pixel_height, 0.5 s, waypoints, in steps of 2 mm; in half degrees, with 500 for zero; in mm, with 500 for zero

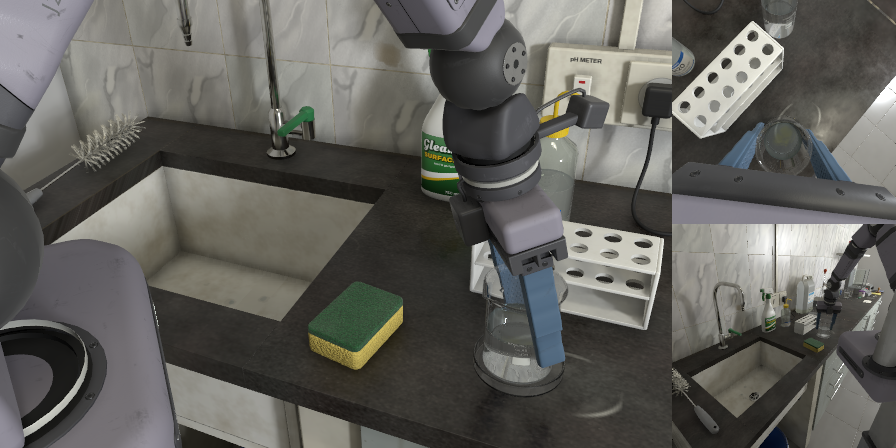R 163 433 501, 24 97 3, 14 0 -99, 73. Camera 1346, -3 53 85, 100 6 0

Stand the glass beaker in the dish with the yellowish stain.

R527305467500500501529
